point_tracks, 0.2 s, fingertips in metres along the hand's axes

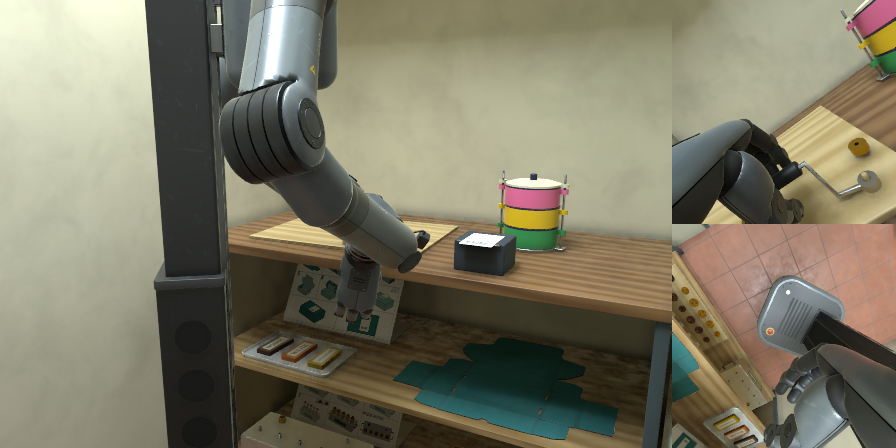R 51 129 1087, 1 15 99, -23 96 -14, 35, tips 17 21 124, 26 72 125, 6 73 124, -15 73 121. L 108 10 1552, 21 80 56, -38 59 -71, 32, tips 17 -22 124, 26 -71 125, 6 -71 125, -15 -72 121. Base. Camera 1244, -1 -98 -21
0: (364.7, 289.5, 0.969)
1: (365.3, 277.6, 1.091)
2: (358.7, 306.1, 1.084)
3 thumb: (0.017, 0.021, 0.124)
4 index: (0.026, 0.072, 0.125)
5 middle: (0.006, 0.073, 0.124)
6 ring: (-0.015, 0.073, 0.121)
10: (367.3, 189.4, 1.485)
11: (372.0, 232.7, 1.533)
12: (378.4, 221.1, 1.571)
13 thumb: (0.017, -0.022, 0.124)
14 index: (0.026, -0.071, 0.125)
15 middle: (0.006, -0.071, 0.125)
16 ring: (-0.015, -0.072, 0.121)
base: (0.000, 0.000, 0.000)

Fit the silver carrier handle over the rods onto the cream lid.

0: (364.7, 289.5, 0.969)
1: (365.2, 277.6, 1.091)
2: (358.7, 306.1, 1.084)
10: (367.5, 189.7, 1.485)
11: (372.2, 233.0, 1.533)
12: (378.6, 221.4, 1.570)
13 thumb: (0.017, -0.022, 0.123)
16 ring: (-0.015, -0.072, 0.120)
